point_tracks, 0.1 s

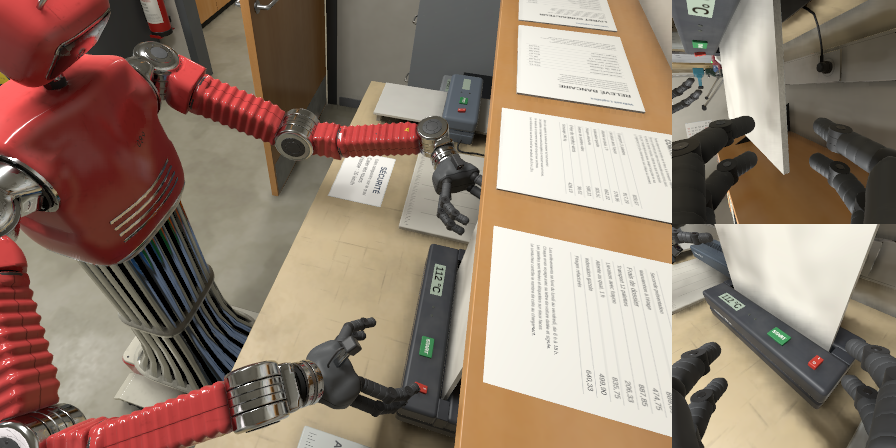R 79 226 666, 76 3 65, 47 66 -59, 110, tips 18 -63 147, 18 63 147, -18 63 147, -18 -63 147. L 279 -9 795, 24 80 -55, 97 -23 9, 51, tips 18 33 146, 18 -34 146, -18 -33 147, -18 32 146. Camera 816, 0 -66 -75
0: (326.4, 375.6, 0.588)
1: (362.8, 328.0, 0.704)
2: (405.4, 395.9, 0.628)
3: (0.018, -0.063, 0.147)
4: (0.018, 0.063, 0.147)
5: (-0.018, 0.063, 0.147)
6: (-0.018, -0.063, 0.147)
10: (452.4, 173.7, 0.861)
11: (493.2, 214.5, 0.798)
12: (459.6, 222.6, 0.792)
13: (0.018, 0.033, 0.146)
14: (0.018, -0.034, 0.146)
15: (-0.018, -0.033, 0.147)
16: (-0.018, 0.032, 0.146)

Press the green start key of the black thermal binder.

0: (336.8, 366.7, 0.597)
1: (370.3, 322.7, 0.714)
2: (412.8, 389.0, 0.637)
6: (-0.018, -0.062, 0.147)
10: (449.1, 162.3, 0.875)
11: (490.6, 200.6, 0.814)
12: (458.1, 209.5, 0.806)
13: (0.018, 0.033, 0.147)
14: (0.018, -0.033, 0.146)
16: (-0.018, 0.033, 0.147)
